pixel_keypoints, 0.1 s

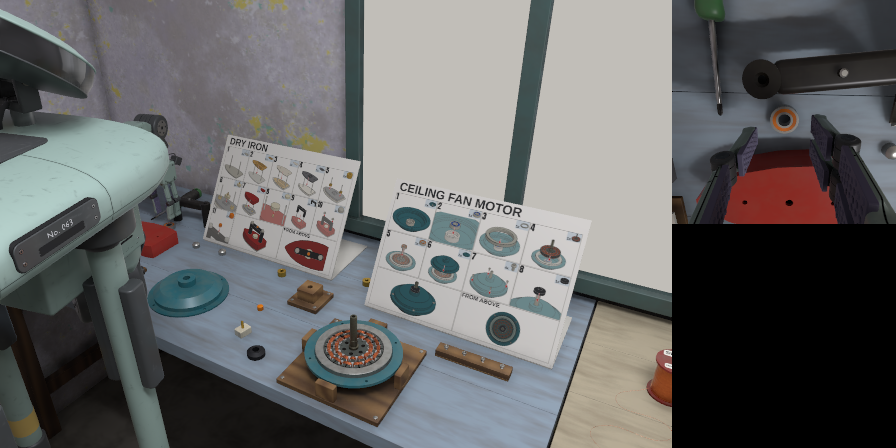R -491 -42 1640, 2 88 47, 87 22 -45, 52. Base. Camera 1569, -2 -88 -47

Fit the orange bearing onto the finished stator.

R323419500321473500339480500 B500500500
